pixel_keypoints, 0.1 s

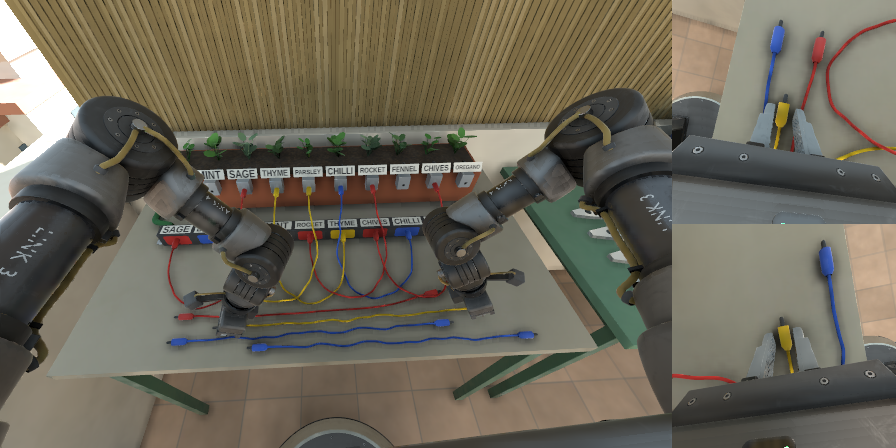R 336 193 663, 48 56 68, 8 74 -66, 25. L -254 227 633, -48 61 63, -7 -75 66, 25. Base. Camera 648, 0 -67 -75

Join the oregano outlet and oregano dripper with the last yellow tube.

R630591510634608509642634510 L403616511391635509387664510 B500500500
